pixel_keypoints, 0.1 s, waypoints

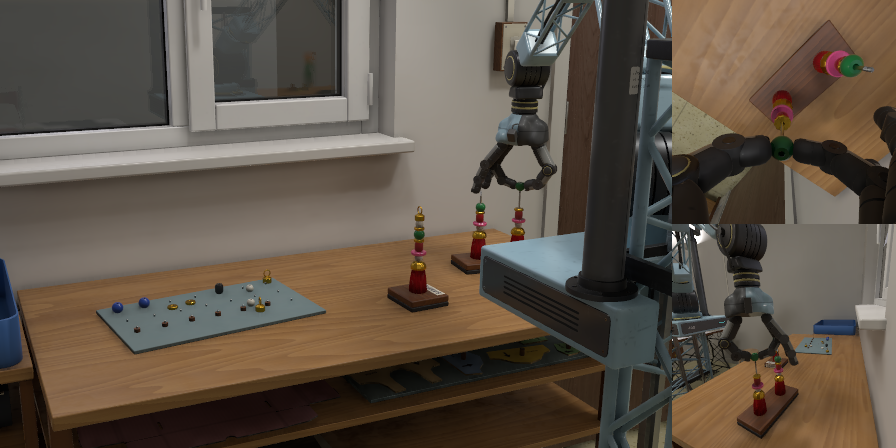R 429 -84 2014, -1 96 26, -86 -14 48, 16, tips 0 -23 158, 30 95 176, 0 17 160, -30 94 176. Base. Camera 629, 0 -97 -26

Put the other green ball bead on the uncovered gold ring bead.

R684379502686455504677454500t500506497i500500500m500493496r500500500 B500500500
